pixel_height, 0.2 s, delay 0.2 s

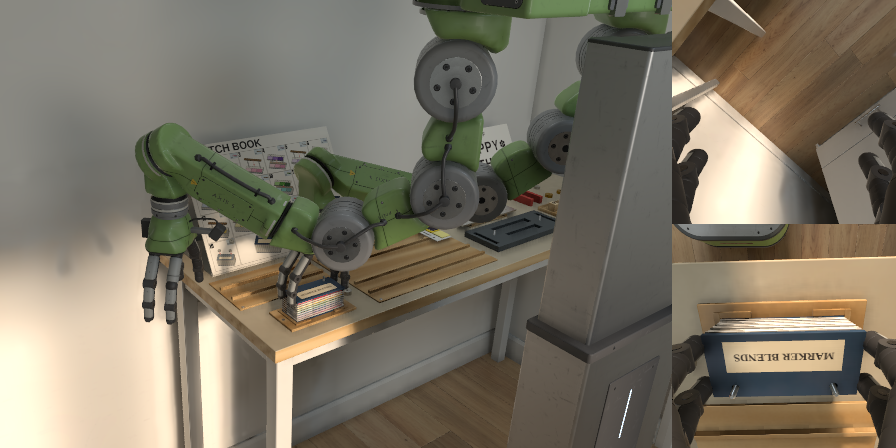R -18 658 1218, 0 100 0, -79 0 -61, 116, tips 19 -66 147, 18 66 147, -18 66 147, -18 -66 147. L -251 567 1012, 0 100 0, -13 0 -99, 126, tips 18 72 147, 18 -72 147, -18 -71 147, -18 71 147. Base. Camera 711, 2 39 92, 100 -4 0

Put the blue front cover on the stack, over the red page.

R313287052500500500499t500499500i500501500m500501500r500499500 L174292144t500500500i500500500m500500500r500500500 B500500500
